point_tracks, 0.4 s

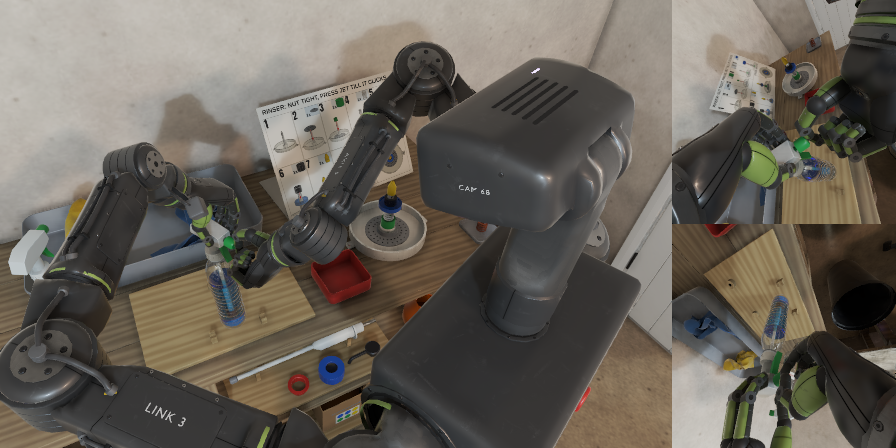R -180 36 851, -82 -32 46, -3 85 53, 0, tips 17 41 104, 20 50 106, 7 44 67, -10 42 60, -22 40 54. L -205 19 862, -3 73 69, -63 52 -58, 22, tips 12 -26 124, 19 -63 125, 4 -63 125, -12 -63 122, -29 -61 109. Base. Camera 1694, 1 -73 -68
0: (285.0, 268.9, 0.795)
1: (231.1, 238.9, 0.846)
2: (232.0, 248.4, 0.856)
3: (0.017, 0.041, 0.104)
4: (0.020, 0.050, 0.106)
5: (0.007, 0.044, 0.067)
6: (-0.010, 0.042, 0.060)
7: (-0.022, 0.040, 0.054)
10: (208.6, 180.1, 0.780)
11: (209.7, 239.9, 0.850)
12: (227.9, 227.2, 0.874)
13: (0.012, -0.026, 0.124)
14: (0.019, -0.063, 0.125)
15: (0.004, -0.063, 0.125)
16: (-0.012, -0.063, 0.122)
17: (-0.029, -0.061, 0.109)
base: (0.000, 0.000, 0.000)

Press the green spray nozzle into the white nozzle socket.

0: (280.2, 265.6, 0.801)
1: (227.2, 235.4, 0.852)
2: (228.1, 245.1, 0.863)
3: (0.020, 0.058, 0.095)
4: (0.023, 0.034, 0.096)
5: (0.007, 0.044, 0.064)
6: (-0.010, 0.043, 0.056)
7: (-0.022, 0.041, 0.052)
10: (213.6, 182.2, 0.778)
11: (217.9, 240.0, 0.852)
12: (229.7, 231.8, 0.867)
13: (0.018, -0.061, 0.110)
14: (0.021, -0.046, 0.119)
15: (0.005, -0.054, 0.121)
16: (-0.012, -0.057, 0.120)
17: (-0.027, -0.060, 0.109)
